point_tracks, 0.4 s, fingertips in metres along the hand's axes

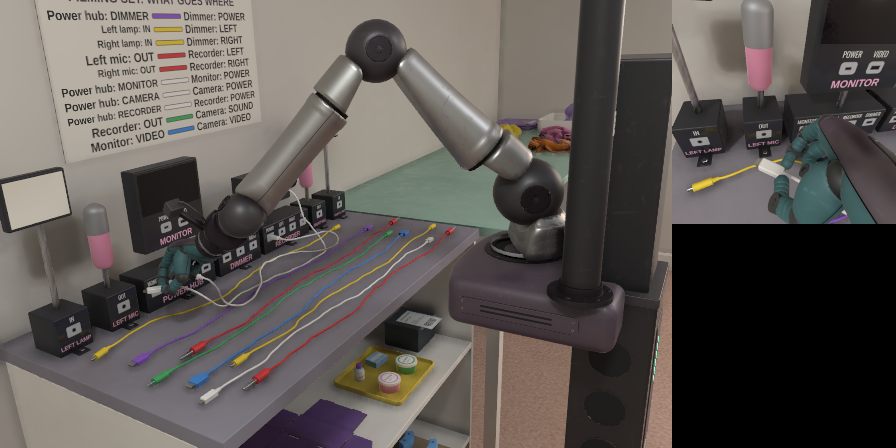R -323 126 1084, -47 88 6, -48 -32 82, 2, tips 18 34 107, 18 57 108, 7 45 63, -10 43 56, -22 42 51. Base. Camera 519, -5 -95 -30
0: (190.6, 234.1, 1.076)
1: (162.5, 293.3, 1.075)
2: (159.7, 288.4, 1.093)
3 thumb: (0.018, 0.034, 0.107)
4 index: (0.018, 0.057, 0.108)
5 middle: (0.007, 0.045, 0.063)
6 ring: (-0.010, 0.043, 0.056)
7 little: (-0.022, 0.042, 0.051)
base: (0.000, 0.000, 0.000)

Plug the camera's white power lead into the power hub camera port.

0: (216.1, 227.2, 1.094)
1: (185.3, 280.2, 1.113)
2: (186.4, 275.7, 1.131)
3 thumb: (0.019, 0.047, 0.099)
4 index: (0.021, 0.043, 0.100)
5 middle: (0.007, 0.044, 0.063)
6 ring: (-0.010, 0.044, 0.056)
7 little: (-0.021, 0.041, 0.051)
